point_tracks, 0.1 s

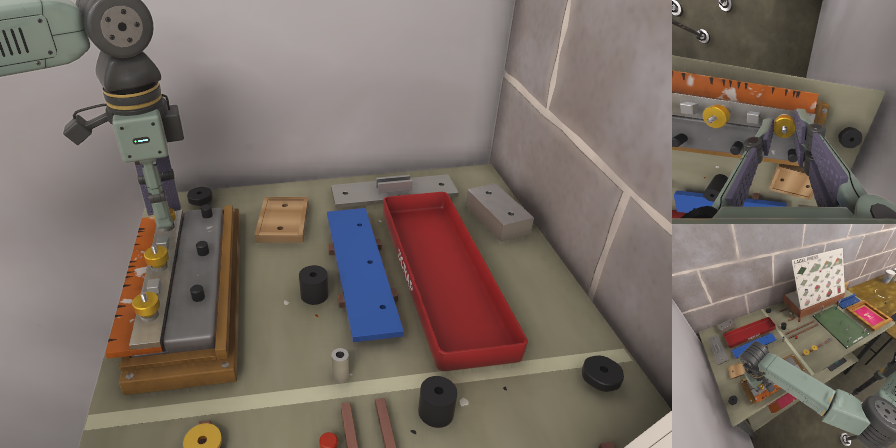R -233 -22 729, 2 81 59, -28 -56 78, 26. Base. Camera 484, -3 -81 -59
0: (140.3, 124.7, 0.659)
1: (161.7, 215.9, 0.712)
2: (160.7, 197.7, 0.747)
base: (0.000, 0.000, 0.000)

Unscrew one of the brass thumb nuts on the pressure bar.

0: (140.3, 124.8, 0.659)
1: (150.5, 219.5, 0.706)
2: (171.3, 194.5, 0.753)
